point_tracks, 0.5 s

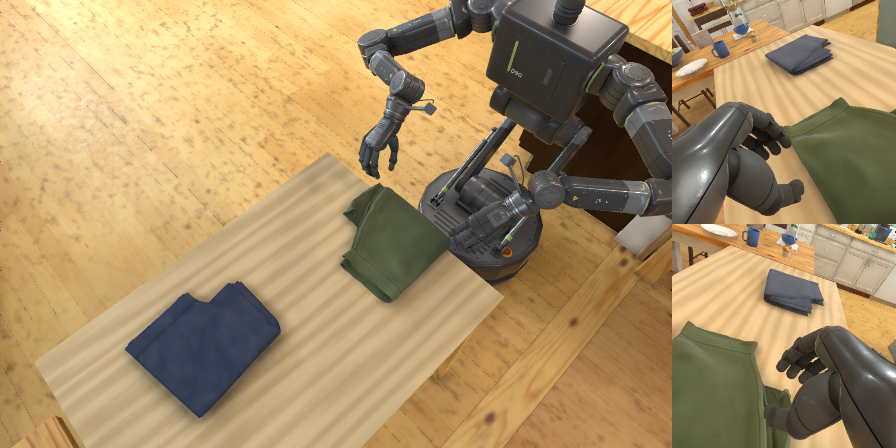R 129 -146 1308, 9 82 57, -79 41 -45, 39, tips 15 20 124, 21 74 126, 4 74 125, -13 74 122, -28 77 109. L 312 18 1204, -34 33 88, 79 -41 45, 38, tips 15 -21 124, 21 -74 125, 4 -74 125, -13 -74 122, -28 -76 109. Base. Camera 1965, -1 -53 -85
0: (380.9, 127.8, 1.240)
1: (390.7, 165.2, 1.322)
2: (374.4, 173.0, 1.295)
3: (0.015, 0.020, 0.124)
4: (0.021, 0.074, 0.126)
5: (0.004, 0.074, 0.125)
6: (-0.013, 0.074, 0.122)
7: (-0.028, 0.077, 0.109)
10: (490.3, 213.5, 1.099)
11: (468.0, 225.3, 1.218)
12: (452.4, 235.0, 1.191)
13: (0.015, -0.021, 0.124)
14: (0.021, -0.074, 0.125)
15: (0.004, -0.074, 0.125)
16: (-0.013, -0.074, 0.122)
17: (-0.028, -0.076, 0.109)
base: (0.000, 0.000, 0.000)

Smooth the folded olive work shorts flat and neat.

0: (399.6, 128.3, 1.285)
1: (409.9, 163.3, 1.381)
2: (381.7, 175.3, 1.316)
3: (0.015, -0.012, 0.123)
4: (0.021, 0.105, 0.125)
5: (0.004, 0.106, 0.126)
6: (-0.013, 0.104, 0.122)
7: (-0.028, 0.101, 0.104)
10: (494.6, 200.3, 1.159)
11: (476.1, 213.8, 1.289)
12: (449.6, 229.8, 1.224)
13: (0.015, 0.012, 0.123)
14: (0.021, -0.102, 0.125)
15: (0.004, -0.106, 0.125)
16: (-0.013, -0.104, 0.122)
17: (-0.028, -0.102, 0.103)
